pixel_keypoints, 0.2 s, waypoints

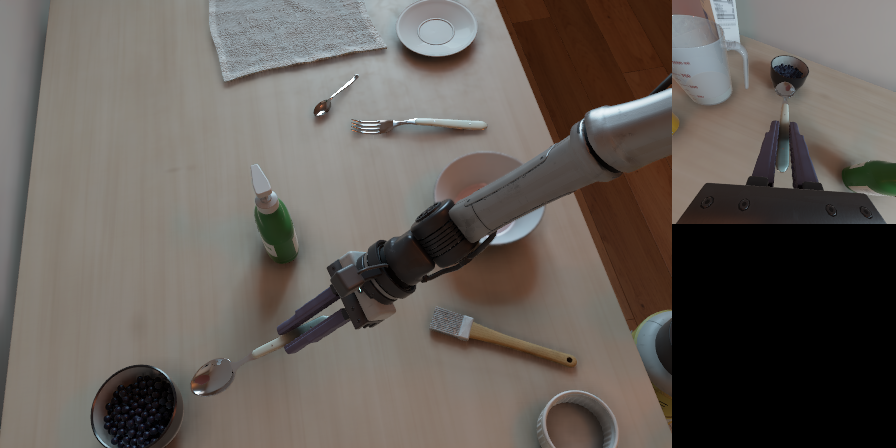R -55 139 747, -71 54 44, -41 -84 36, 14. Camera 828, -7 -48 -88

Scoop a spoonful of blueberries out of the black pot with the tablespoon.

R505594466442676483436654475
